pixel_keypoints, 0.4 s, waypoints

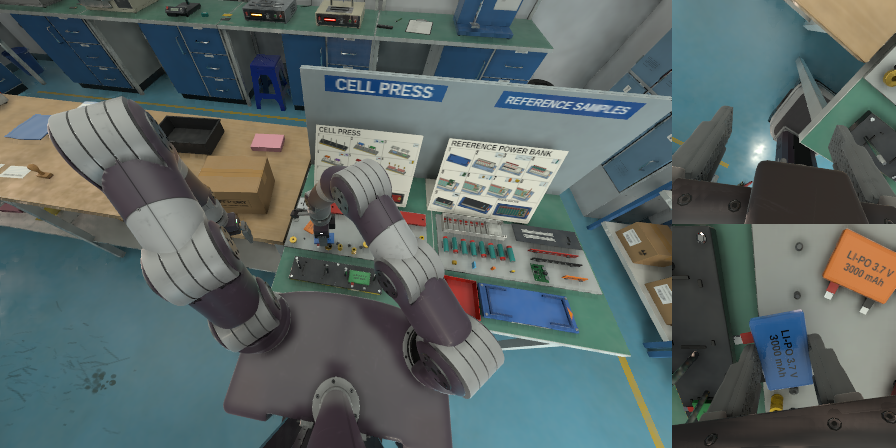R -45 49 842, 3 55 84, -1 -84 55, 45. L -329 58 722, -1 52 85, 96 -23 15, 94. Base. Camera 1637, 0 -53 -85

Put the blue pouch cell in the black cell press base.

R473530466476566468479546464 L381496501 B500500501
